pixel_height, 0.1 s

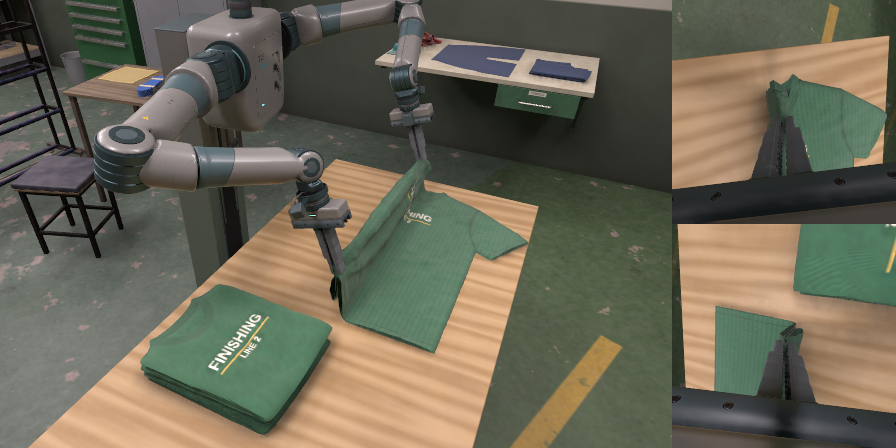R 11 725 869, 29 95 -15, -85 33 41, 5. L 284 726 1432, 29 95 -14, 85 -33 -42, 6. Base. Camera 872, 1 57 82, 100 -1 0

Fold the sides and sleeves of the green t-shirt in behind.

R329271127498500494495 L413160126497500494501
